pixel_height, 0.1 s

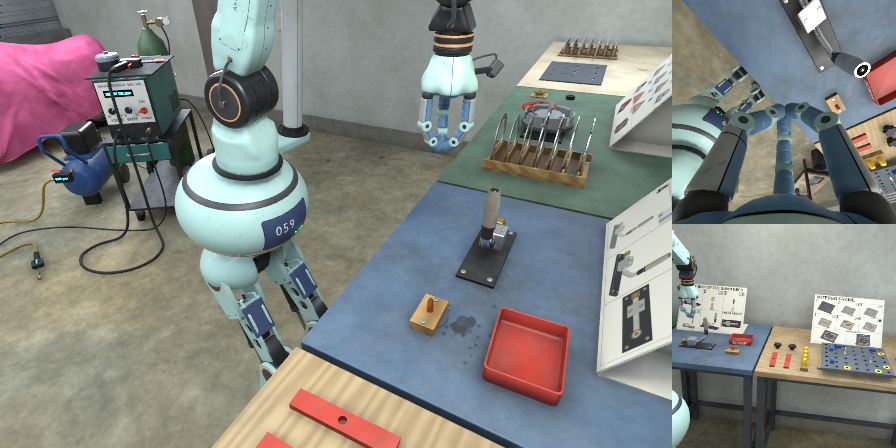R 174 292 688, -1 100 -1, -15 -1 -99, 0, tips 0 -6 147, 7 4 147, -7 4 147. Base. Camera 518, -2 55 83, 100 4 0

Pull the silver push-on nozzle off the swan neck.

R446143226500500500501t500495499i503502499m497502499 B500500500
